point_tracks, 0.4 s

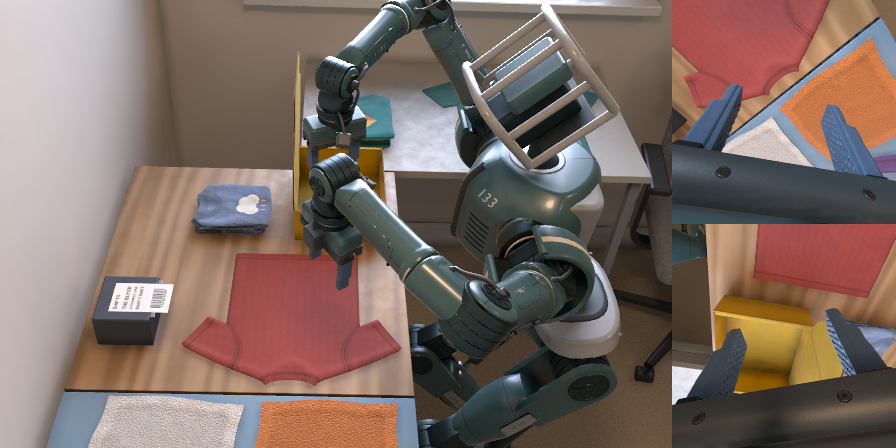R -5 -109 1542, -3 71 70, -92 26 -30, 70. L -13 72 1344, -5 68 73, 57 62 -53, 70. Base. Camera 1220, 3 -75 -66
0: (334.1, 117.0, 1.458)
1: (353.3, 161.3, 1.556)
2: (310.7, 172.3, 1.529)
10: (330.9, 217.2, 1.256)
11: (343.0, 283.2, 1.320)
12: (312.7, 248.7, 1.368)
base: (0.000, 0.000, 0.000)

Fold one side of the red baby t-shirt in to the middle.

0: (347.7, 132.2, 1.494)
1: (358.6, 177.7, 1.584)
2: (332.4, 182.6, 1.572)
10: (346.0, 233.5, 1.298)
11: (356.5, 286.9, 1.377)
12: (329.8, 267.8, 1.402)
